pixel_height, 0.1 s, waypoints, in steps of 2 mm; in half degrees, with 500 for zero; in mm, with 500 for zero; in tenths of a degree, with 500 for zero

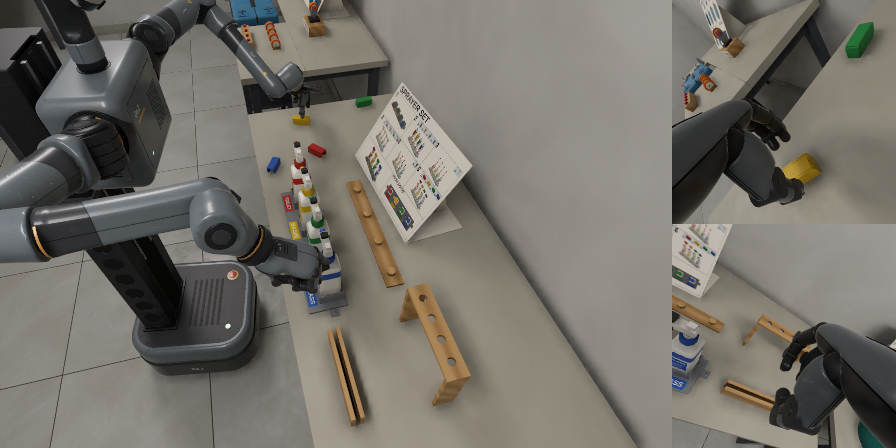R -67 635 401, -1 100 0, 100 1 8, 11, tips 17 27 107, 26 65 109, 6 44 74, -13 40 67. L -121 897 1328, -1 100 0, -12 -1 -99, 50, tips 17 -13 123, 27 -80 124, 6 -80 124, -13 -40 67. Base. Camera 1720, 0 76 65, 100 0 0

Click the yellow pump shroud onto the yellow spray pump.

R298281543501500500501t500500500i499500500m500500500r500500500 L303111406500500500491t500494500i500505500m500504500r500500500 B500500499
